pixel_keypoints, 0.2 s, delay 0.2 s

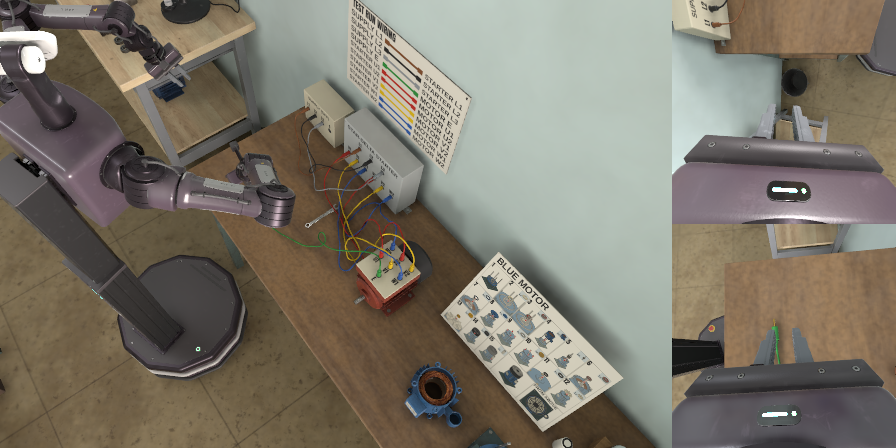R -330 -165 1739, -34 1 94, 79 -53 30, 23. L -503 -476 1677, 38 33 86, -77 64 9, 23. Base. Camera 1520, 0 -49 -87

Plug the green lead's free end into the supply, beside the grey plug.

R403427504392437504402428504 L323250500 B500500500
